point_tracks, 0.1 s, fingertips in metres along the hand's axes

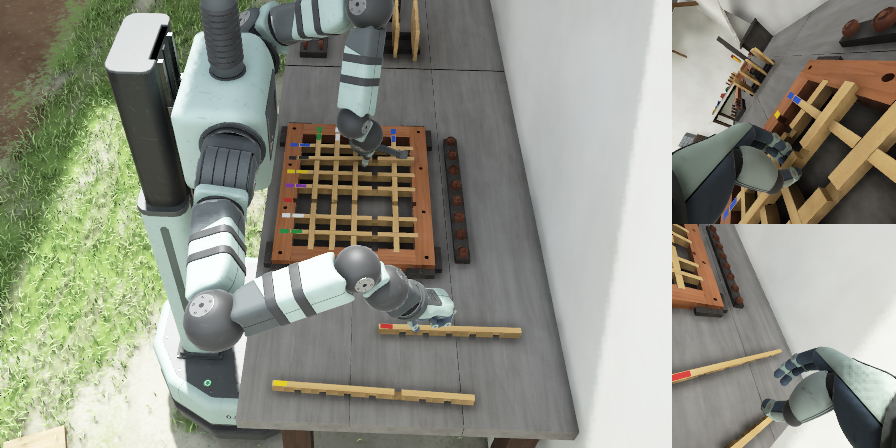R 158 173 1183, 0 65 76, 92 -31 26, 28, tips 13 19 104, 20 60 106, 6 60 106, -9 34 56. L 69 -154 1626, -7 61 79, -4 79 -62, 7, tips 12 -29 104, 20 -49 105, 5 -49 105, -8 -36 47. Base. Camera 1160, 1 -65 -76
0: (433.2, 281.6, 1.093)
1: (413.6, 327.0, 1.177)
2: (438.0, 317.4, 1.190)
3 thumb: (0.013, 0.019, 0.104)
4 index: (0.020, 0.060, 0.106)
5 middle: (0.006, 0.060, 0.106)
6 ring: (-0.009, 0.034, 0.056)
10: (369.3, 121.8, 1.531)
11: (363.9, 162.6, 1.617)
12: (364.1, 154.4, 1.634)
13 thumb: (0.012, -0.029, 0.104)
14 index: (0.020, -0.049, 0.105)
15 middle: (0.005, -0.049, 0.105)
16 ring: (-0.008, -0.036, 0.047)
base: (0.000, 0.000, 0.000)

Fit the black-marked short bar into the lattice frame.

0: (433.4, 281.7, 1.093)
1: (413.7, 327.1, 1.177)
2: (438.1, 317.5, 1.190)
6 ring: (-0.009, 0.034, 0.055)
10: (369.3, 123.6, 1.535)
11: (364.3, 163.1, 1.623)
12: (364.4, 157.0, 1.636)
13 thumb: (0.013, -0.043, 0.099)
14 index: (0.019, -0.042, 0.103)
15 middle: (0.005, -0.041, 0.101)
